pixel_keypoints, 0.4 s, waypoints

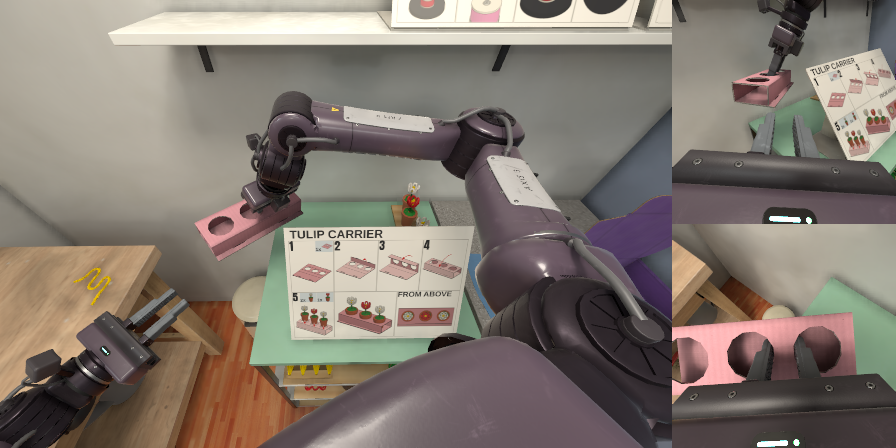R -172 -47 606, -39 27 88, 74 -48 47, 25. L -295 142 459, 56 -60 57, 80 56 -19, 22. Base. Head -32 47. Camera 1544, 0 -67 -74

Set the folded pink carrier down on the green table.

R466438645453468637466462620 L267706497346627497331605497 B500500500
